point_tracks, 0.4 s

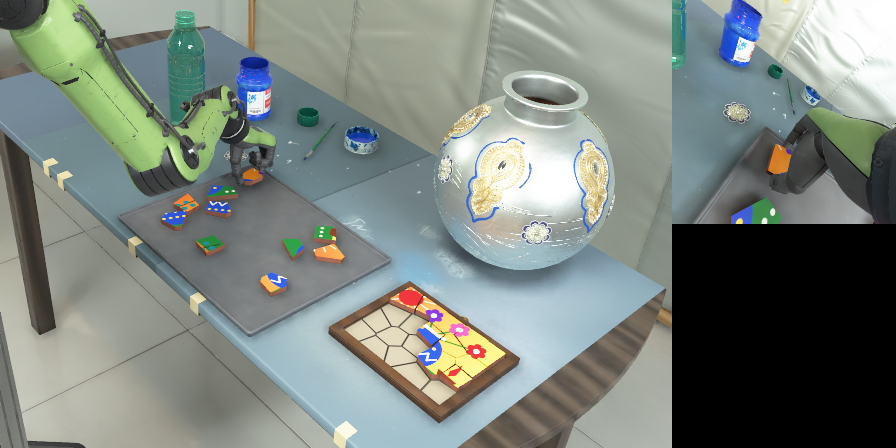R -172 -102 1682, -7 80 59, 69 -39 61, 26, tips 15 18 124, 15 75 125, 6 44 67, -10 41 59. Base. Camera 932, 8 -81 -58
0: (250.8, 121.0, 1.611)
1: (241.7, 176.8, 1.668)
2: (258.7, 168.7, 1.696)
3: (0.015, 0.018, 0.124)
4: (0.015, 0.075, 0.125)
5: (0.006, 0.044, 0.067)
6: (-0.010, 0.041, 0.059)
base: (0.000, 0.000, 0.000)

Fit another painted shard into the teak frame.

0: (268.0, 126.6, 1.540)
1: (269.5, 179.9, 1.614)
2: (279.9, 171.1, 1.632)
3: (0.016, 0.031, 0.122)
4: (0.016, 0.063, 0.123)
5: (0.006, 0.044, 0.064)
6: (-0.010, 0.041, 0.057)
